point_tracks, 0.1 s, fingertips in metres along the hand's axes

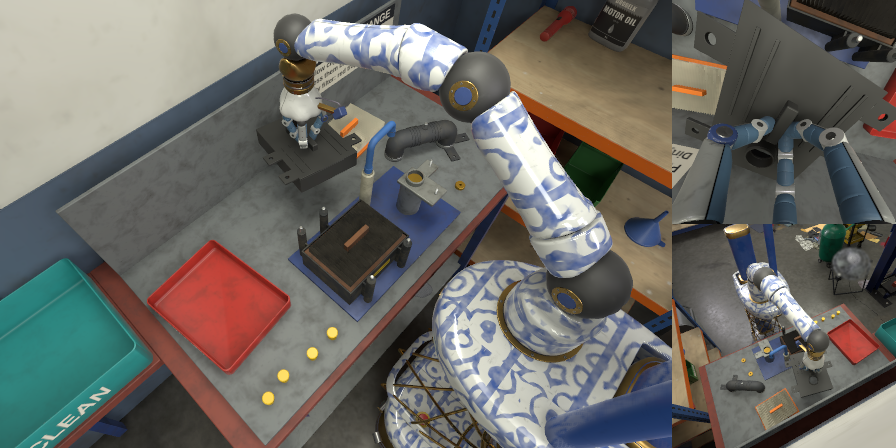R -72 -192 935, 0 53 85, -84 46 -29, 6, tips 0 -20 146, 7 4 144, -3 4 145. Base. Camera 1725, 1 -53 -85
0: (299.3, 95.9, 0.833)
1: (308.0, 135.6, 0.939)
2: (298.0, 140.3, 0.931)
3 thumb: (0.000, -0.020, 0.146)
4 index: (0.007, 0.004, 0.144)
5 middle: (-0.003, 0.004, 0.145)
base: (0.000, 0.000, 0.000)

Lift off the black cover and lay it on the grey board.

0: (300.5, 117.3, 0.879)
1: (310.1, 151.4, 0.987)
2: (298.3, 158.5, 0.976)
3 thumb: (0.000, 0.004, 0.134)
4 index: (-0.015, -0.009, 0.126)
5 middle: (0.021, -0.012, 0.123)
